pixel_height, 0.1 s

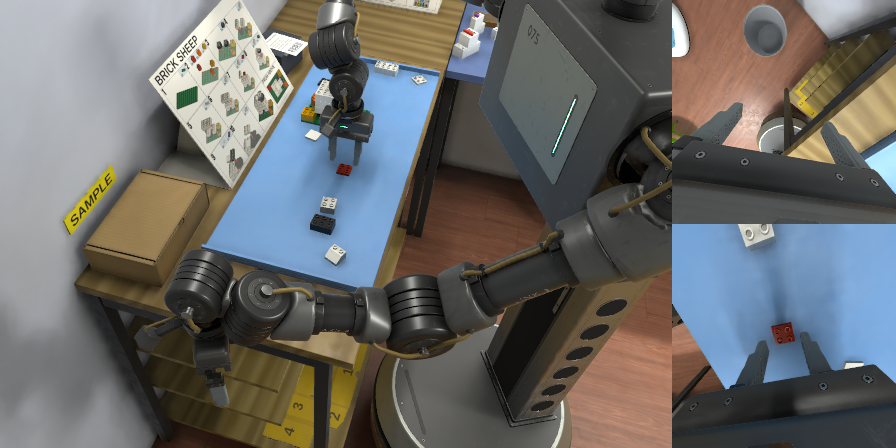R 48 875 992, 0 100 0, -96 0 27, 45. L -157 815 430, 0 100 0, -18 0 98, 110. Base. Camera 927, 2 75 67, 100 -3 0

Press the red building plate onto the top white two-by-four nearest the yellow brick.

R344156052 L218362112 B500500500
